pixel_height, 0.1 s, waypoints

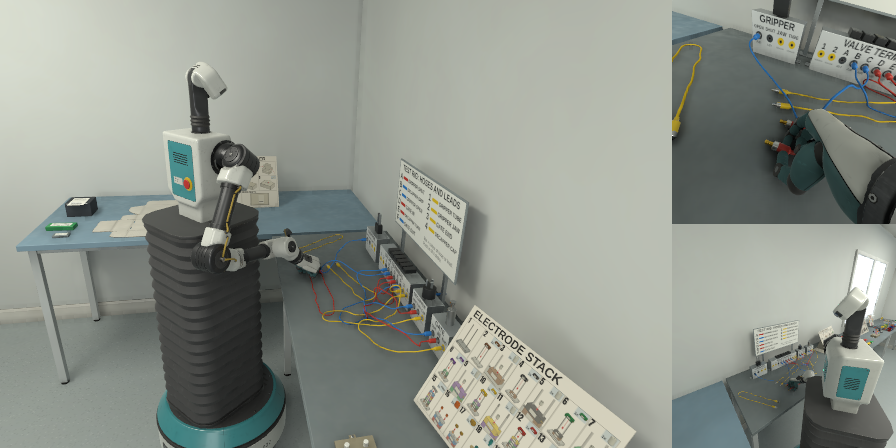R -81 851 1582, -8 91 42, 98 0 19, 0, tips 18 35 105, 19 57 107, 7 43 65, -10 41 57, -21 41 52. Base. Camera 846, 1 37 93, 100 -4 0

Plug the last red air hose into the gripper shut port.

R308272002500500500500t502520488i504480487m500501498r500500500l500501498 B500500500
